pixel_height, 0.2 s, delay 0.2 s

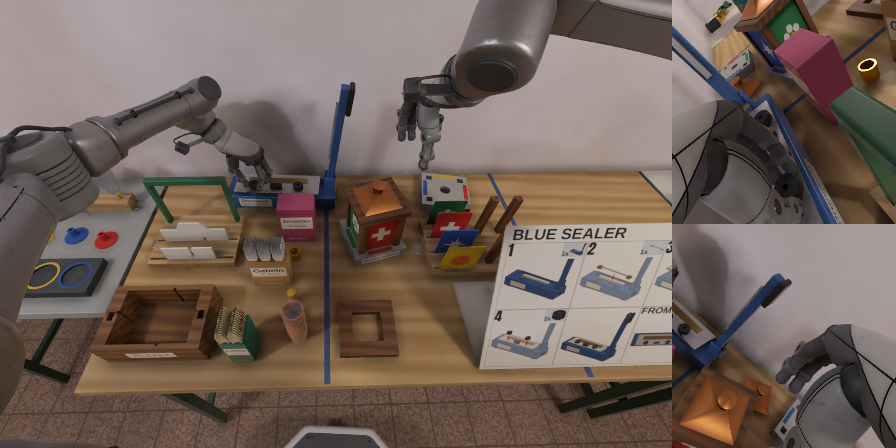R 136 331 445, 0 100 0, -15 0 99, 64, tips 12 11 134, 26 91 135, 7 91 136, -11 43 71. L -224 572 612, 0 100 0, -100 0 7, 20, tips 16 -33 134, 26 -68 136, 6 -70 135, -11 -47 60. Base. Head 2 50. Camera 654, 0 77 64, 100 0 0

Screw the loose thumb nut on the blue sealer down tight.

R413146323500500500501t500499500i500500500m500500500r500500499 L252182082500510500503t500501499i500498499m500497500r500501500 B500500500
